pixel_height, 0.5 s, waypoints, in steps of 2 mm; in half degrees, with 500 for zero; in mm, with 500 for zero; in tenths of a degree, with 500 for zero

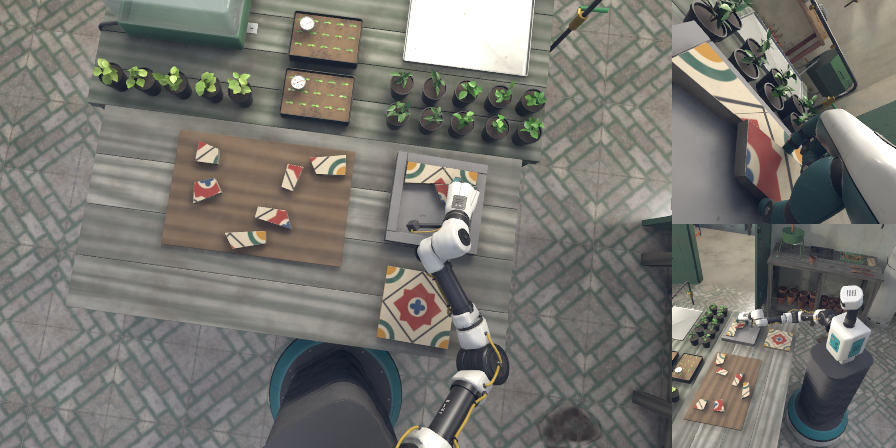R 338 1169 203, 32 93 19, 13 -24 96, 35, tips 16 12 124, 15 79 125, 6 45 63, -10 43 56, -22 42 51. Base. Camera 2042, 0 99 10, 100 0 0

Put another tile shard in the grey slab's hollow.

R456194437500500500509t500495500i500507500m500499506r500497505l500498505 B500500500
